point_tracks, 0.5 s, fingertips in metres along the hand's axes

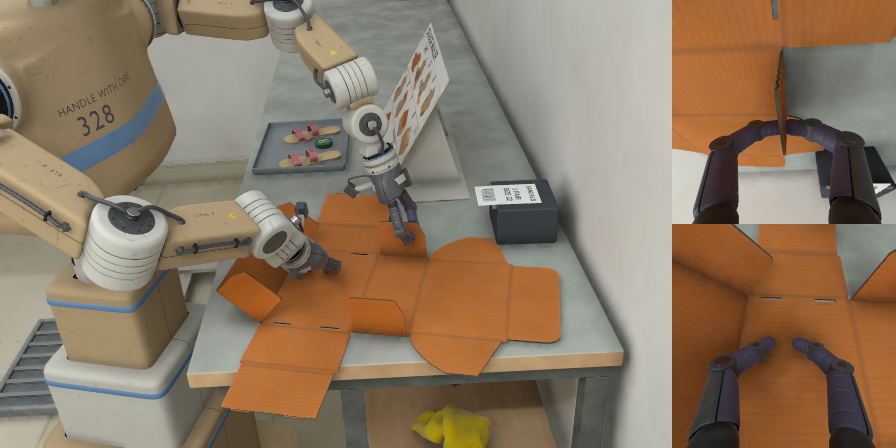R -34 80 1299, 23 25 94, 97 5 -25, 19, tips 0 -18 146, 0 18 147. L 142 28 1313, 39 86 32, 27 -44 86, 0, tips 0 8 129, 0 -7 130. Base. Camera 726, -8 -86 -49
0: (297.2, 253.4, 1.186)
1: (305.6, 266.5, 1.304)
2: (326.4, 268.1, 1.294)
3 thumb: (0.000, -0.018, 0.146)
4 index: (0.000, 0.018, 0.147)
10: (388.6, 180.4, 1.274)
11: (413.8, 235.9, 1.322)
12: (411.9, 241.0, 1.304)
13 thumb: (0.000, 0.008, 0.129)
14 index: (0.000, -0.007, 0.130)
base: (0.000, 0.000, 0.000)

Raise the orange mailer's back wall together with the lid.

0: (296.5, 259.9, 1.189)
1: (304.8, 274.3, 1.306)
2: (326.1, 275.8, 1.296)
3 thumb: (0.000, -0.019, 0.147)
4 index: (0.000, 0.017, 0.146)
10: (376.4, 168.2, 1.268)
11: (399.2, 225.2, 1.317)
12: (397.0, 230.1, 1.300)
13 thumb: (0.000, -0.002, 0.122)
14 index: (0.000, 0.011, 0.118)
